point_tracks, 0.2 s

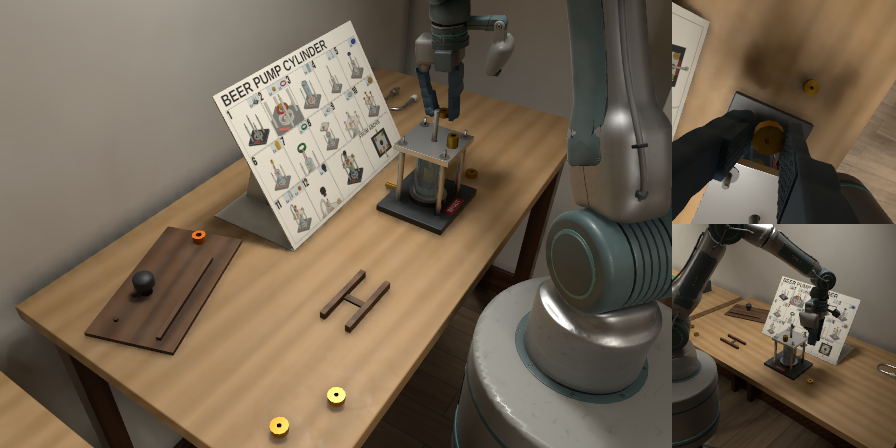R 222 -217 1137, 12 81 58, 90 16 -41, 24. Base. Camera 695, 0 -78 -62
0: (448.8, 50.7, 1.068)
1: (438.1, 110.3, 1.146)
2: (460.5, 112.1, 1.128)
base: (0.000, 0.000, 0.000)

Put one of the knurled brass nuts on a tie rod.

0: (440.1, 37.3, 1.032)
1: (431.2, 100.0, 1.109)
2: (451.3, 101.3, 1.093)
